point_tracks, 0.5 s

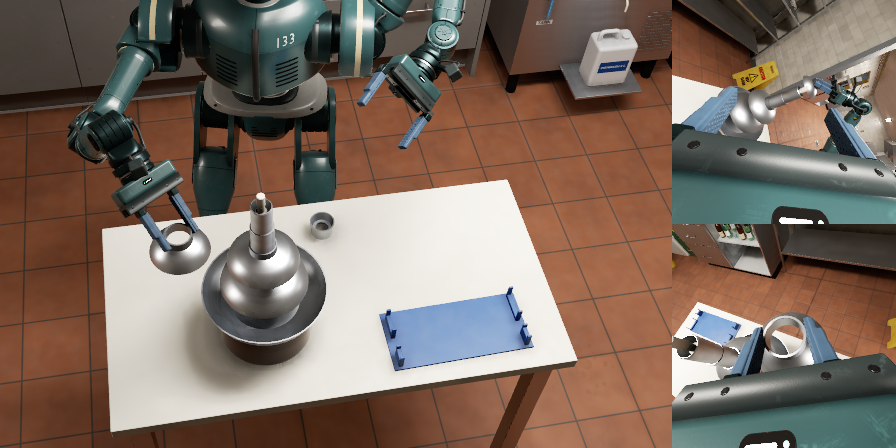R -272 20 1569, 53 84 15, -73 54 -43, 48. L 92 -191 1704, -54 79 -30, -65 -62 -44, 110. Base. Camera 2470, 4 -60 -80
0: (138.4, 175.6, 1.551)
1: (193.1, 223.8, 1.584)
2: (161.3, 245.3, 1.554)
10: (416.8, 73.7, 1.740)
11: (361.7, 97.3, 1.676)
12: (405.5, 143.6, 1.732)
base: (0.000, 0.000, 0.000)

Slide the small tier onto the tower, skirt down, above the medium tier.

0: (181.0, 129.8, 1.528)
1: (236.6, 176.6, 1.566)
2: (212.6, 196.5, 1.538)
10: (416.8, 73.7, 1.741)
11: (361.7, 97.2, 1.676)
12: (405.5, 143.5, 1.732)
